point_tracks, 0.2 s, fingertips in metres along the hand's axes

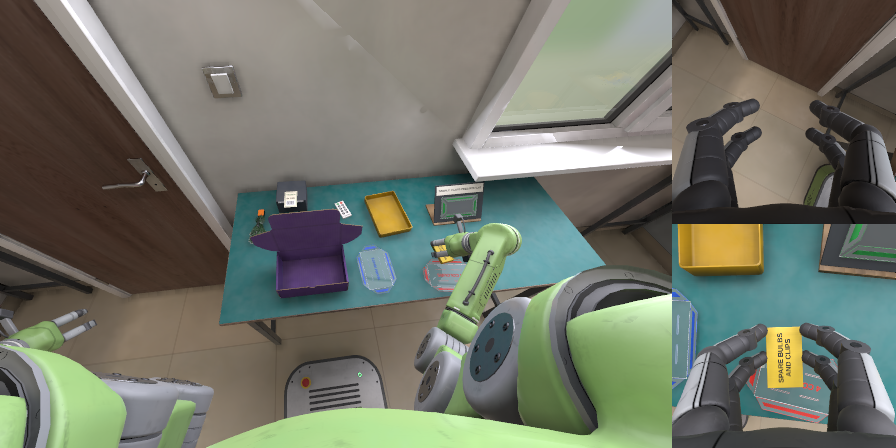R 365 78 830, -11 16 98, 97 -20 14, 35, tips 18 -26 147, 18 25 146, -18 27 147, -18 -27 147. L -673 260 607, -31 6 95, 84 -44 30, 55, tips 18 36 146, 18 -35 146, -18 -35 146, -18 35 146. Base. Camera 812, 0 -56 -83
0: (463.1, 243.1, 0.713)
1: (433.8, 247.5, 0.827)
2: (448.3, 244.1, 0.834)
3 thumb: (0.018, -0.026, 0.147)
4 index: (0.018, 0.025, 0.146)
5 middle: (-0.018, 0.027, 0.147)
6 ring: (-0.018, -0.027, 0.147)
10: (23.9, 346.4, 0.493)
11: (85.0, 317.8, 0.618)
12: (49.8, 334.8, 0.596)
13 thumb: (0.018, 0.036, 0.146)
14 index: (0.018, -0.035, 0.146)
15 middle: (-0.018, -0.035, 0.146)
16 ring: (-0.018, 0.035, 0.146)
base: (0.000, 0.000, 0.000)

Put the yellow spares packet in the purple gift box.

0: (463.2, 243.1, 0.713)
1: (433.9, 247.4, 0.827)
2: (448.4, 244.0, 0.835)
4 index: (0.018, 0.026, 0.147)
5 middle: (-0.018, -0.007, 0.133)
6 ring: (-0.018, 0.006, 0.134)
10: (24.3, 346.1, 0.493)
11: (85.3, 317.5, 0.618)
12: (50.0, 334.6, 0.596)
14 index: (0.018, -0.036, 0.146)
15 middle: (-0.018, -0.036, 0.146)
16 ring: (-0.018, 0.036, 0.146)
base: (-0.002, 0.009, 0.000)
